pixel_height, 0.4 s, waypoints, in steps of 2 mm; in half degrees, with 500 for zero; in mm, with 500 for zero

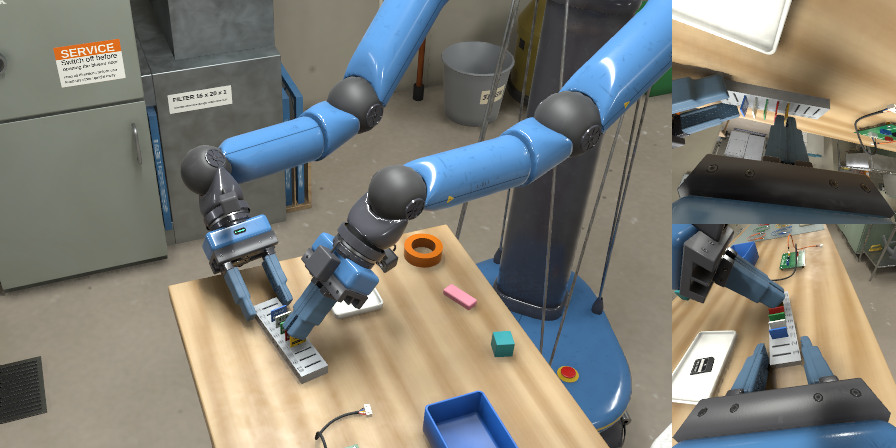R -89 836 865, 43 51 -74, -86 0 -51, 47. L -42 810 794, -58 74 -34, 51 0 -86, 4. Camera 1707, 1 62 78, 100 -1 0

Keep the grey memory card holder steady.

R272311435499500499479 L289305459501500498503
